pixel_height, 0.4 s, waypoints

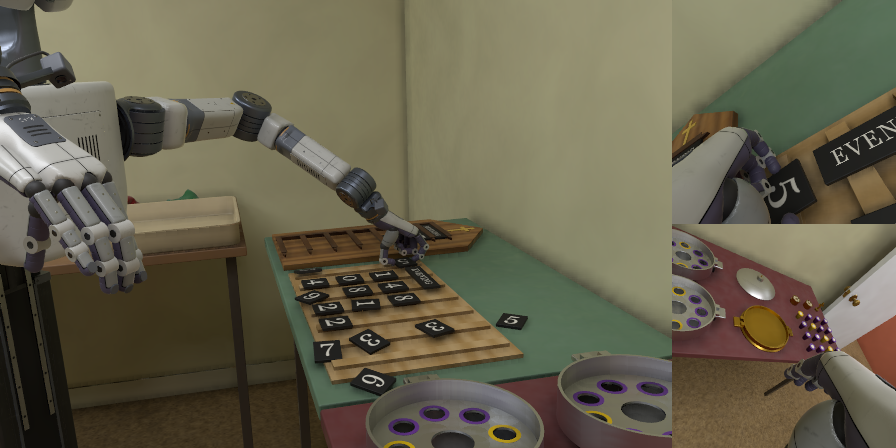R -234 165 543, 0 100 0, 90 0 -43, 96, tips 15 -12 123, 21 106 124, 4 106 125, -13 107 122, -28 104 102. L 136 477 1447, 1 100 0, -95 1 -31, 26, tips 16 -18 107, 16 -74 108, 6 -43 73, -10 -40 65, -21 -39 59. Base. Camera 488, -1 25 97, 100 5 0

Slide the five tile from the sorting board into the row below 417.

R080265323500500500500 L403262017500500500484t501496499i501504499m500500495r500500496l500500496 B500500500
